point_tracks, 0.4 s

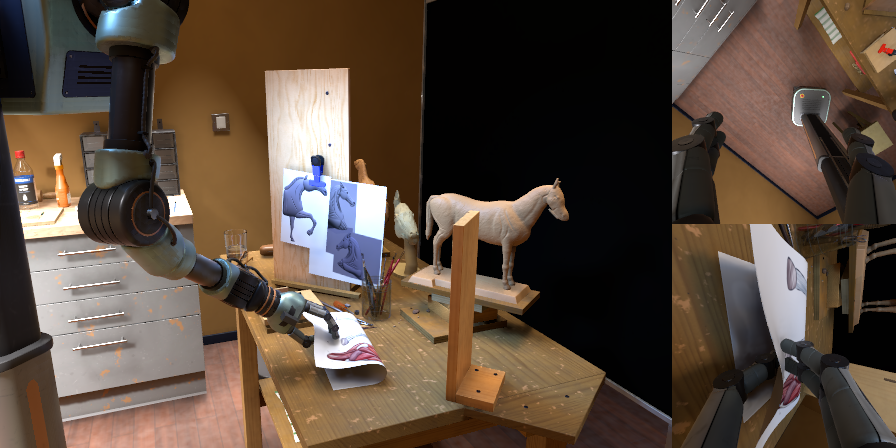R -13 235 1114, 78 48 40, 55 -83 -6, 0, tips 0 -7 146, 12 4 147, -12 5 147. L -687 -340 1247, 1 97 25, 90 10 -42, 126, tips 0 75 145, 12 -74 147, -12 -74 147. Camera 1353, -1 -97 -25
0: (282.8, 309.6, 1.066)
1: (326.2, 336.6, 1.115)
2: (331.3, 328.9, 1.114)
3: (0.000, -0.007, 0.146)
4: (0.012, 0.004, 0.147)
5: (-0.012, 0.005, 0.147)
10: (40.2, 27.6, 1.217)
11: (69.0, 80.2, 1.217)
12: (27.9, 81.3, 1.278)
13: (0.000, 0.075, 0.145)
14: (0.012, -0.074, 0.147)
15: (-0.012, -0.074, 0.147)

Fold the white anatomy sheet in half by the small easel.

0: (292.6, 304.3, 1.068)
1: (325.1, 342.0, 1.117)
2: (332.0, 335.6, 1.118)
3: (0.000, 0.003, 0.142)
4: (0.012, -0.005, 0.143)
5: (-0.012, -0.004, 0.144)
10: (40.3, 27.5, 1.217)
11: (69.2, 80.3, 1.217)
12: (28.0, 81.3, 1.278)
